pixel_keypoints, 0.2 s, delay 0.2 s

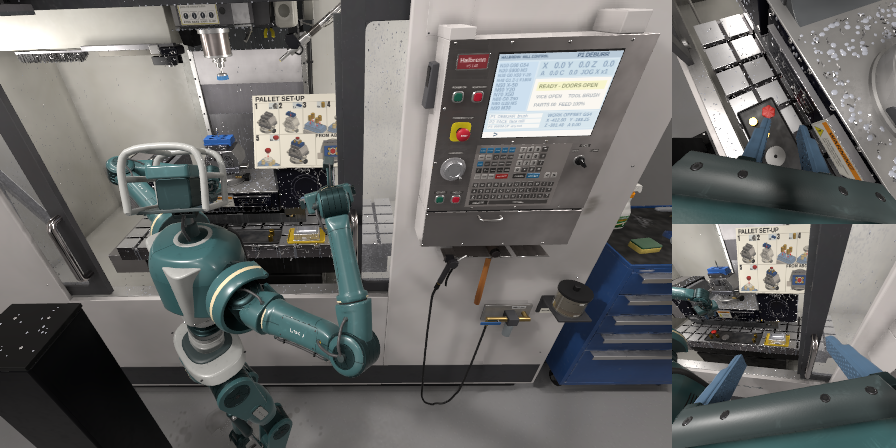R -29 -79 902, -11 -17 98, 96 -28 6, 110. L -574 -90 1472, -42 49 77, 65 -43 63, 36. Base. Camera 1886, -3 -83 -55

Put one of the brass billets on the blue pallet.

R493462500 L377476529376493524366502521 B500500500
